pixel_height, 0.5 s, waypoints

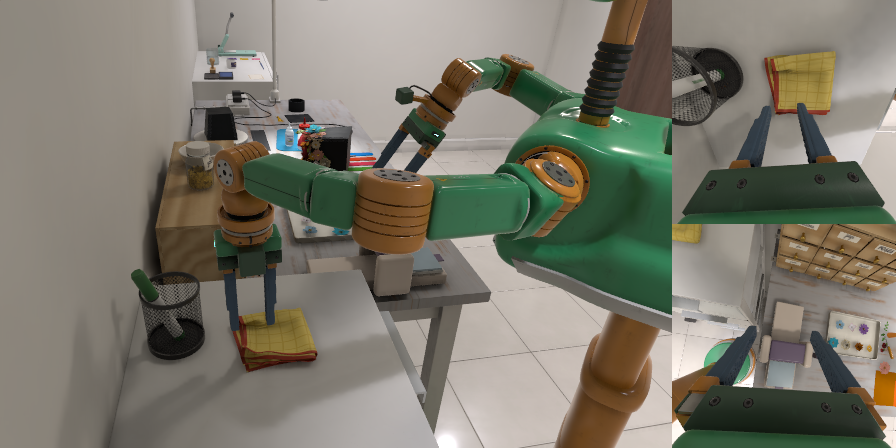R 116 385 882, -51 86 -3, -27 -12 96, 80. L -95 457 541, 1 100 0, 96 -1 29, 38. Camera 523, 2 49 87, 100 -5 0

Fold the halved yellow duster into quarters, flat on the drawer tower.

R385178138500500500500 L245326049500500501500
